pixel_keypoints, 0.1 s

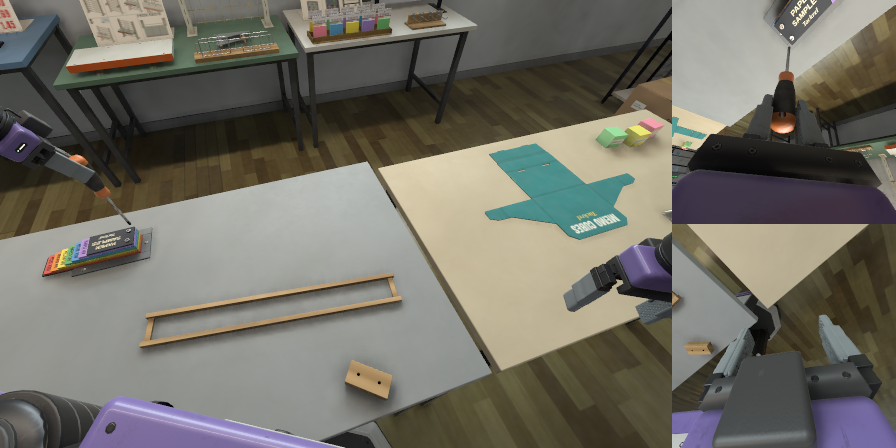R 416 125 449, 0 62 79, 98 15 -12, 94. L -504 -106 580, 24 34 91, -79 -49 38, 32. Base. Camera 1449, 0 -62 -79

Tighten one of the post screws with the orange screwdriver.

R843561501 L169366510242417498247424519 B500500500
